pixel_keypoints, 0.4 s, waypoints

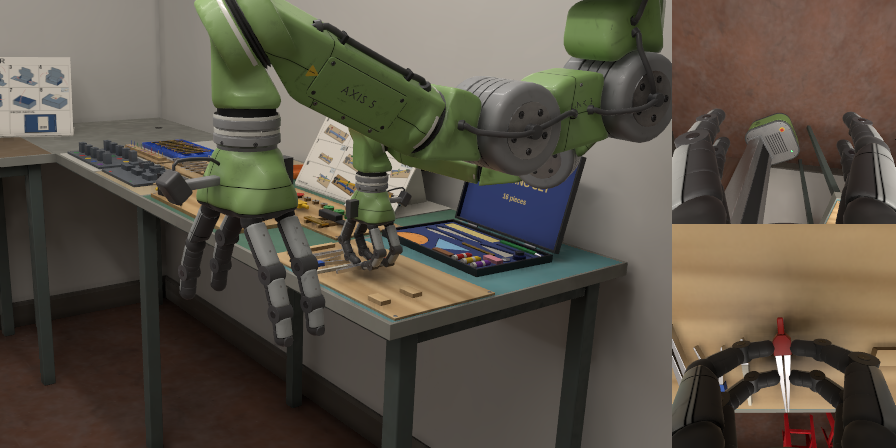R 61 81 1534, -3 96 27, 60 23 -77, 14, tips 19 -16 130, 18 14 130, -18 13 130, -18 -12 130. L -82 74 774, -2 96 26, -68 -21 70, 126, tips 18 74 147, 18 -74 147, -18 -74 147, -18 74 147. Base. Camera 495, 3 -96 -26

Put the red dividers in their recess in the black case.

R554447544548535539556538550t500502499i500496498m500496498r500504498 L411429500 B500500500
